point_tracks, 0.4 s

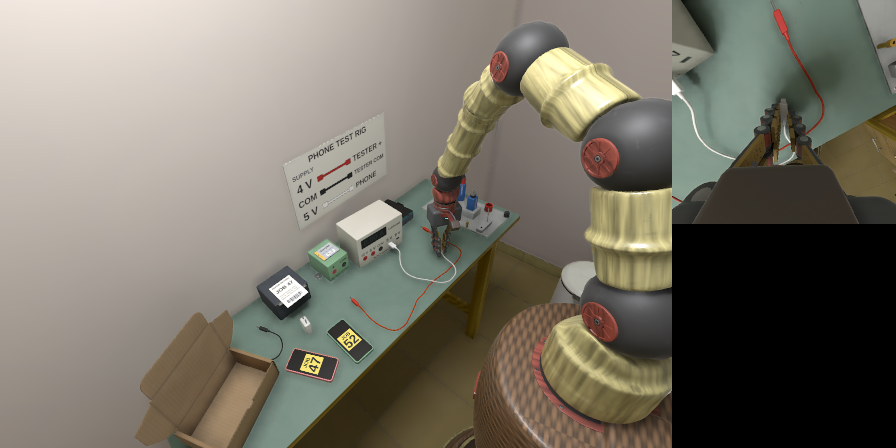R 345 79 1122, 13 75 64, 98 -21 5, 11. Base. Camera 844, -14 -77 -63
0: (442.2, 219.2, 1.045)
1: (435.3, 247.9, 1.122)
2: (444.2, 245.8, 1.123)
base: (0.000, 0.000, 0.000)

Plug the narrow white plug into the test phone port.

0: (440.0, 204.5, 1.033)
1: (434.7, 234.4, 1.109)
2: (440.4, 232.8, 1.111)
base: (0.000, 0.000, 0.001)
